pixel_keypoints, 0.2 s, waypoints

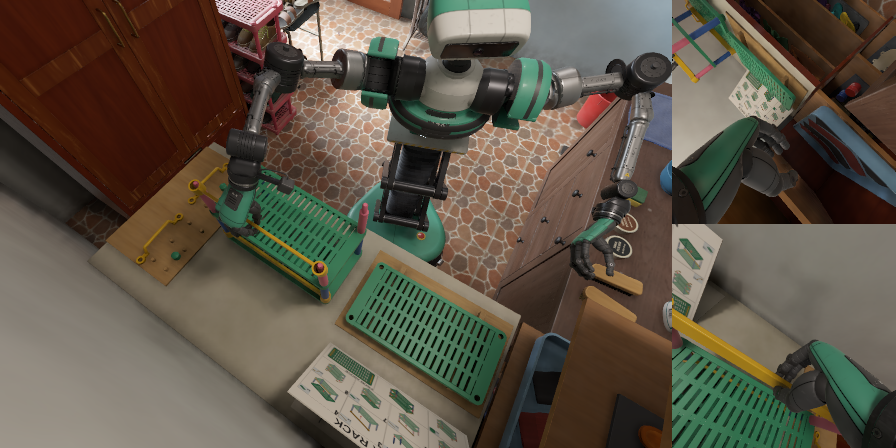R -195 4 772, 10 31 95, -57 80 -20, 4, tips 15 36 124, 24 54 125, 6 55 125, -10 43 56, -22 42 51. L 678 127 848, 15 95 -27, 94 -22 -25, 34, tips 15 -23 125, 21 -71 125, 4 -71 125, -12 -72 122, -27 -74 109. Base. Camera 1820, 1 -46 -89

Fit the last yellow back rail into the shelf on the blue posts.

R400473510420498507416506508t502508498i499495498m500496498r500499500l500500500 L742506500769569501749574499t500500500i500499500m500500500r500501500l500500500 B500500500
